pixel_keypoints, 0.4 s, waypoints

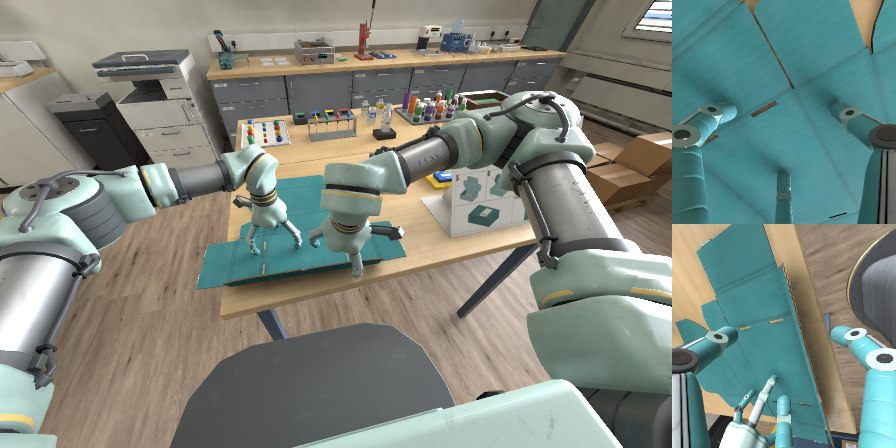R 18 53 512, -2 41 91, -61 72 -34, 110, tips 0 -62 147, 55 32 147, -55 32 147. L -171 45 647, 0 70 71, -18 -70 69, 111, tips 0 63 147, 55 -32 146, -55 -32 146. Base. Head -11 46. Camera 513, 0 -70 -72

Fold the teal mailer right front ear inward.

R546506477550506486527583463t500500500i500500500m501500500 L432483516441506506441551524t500498500i493504502m498500501 B500499500
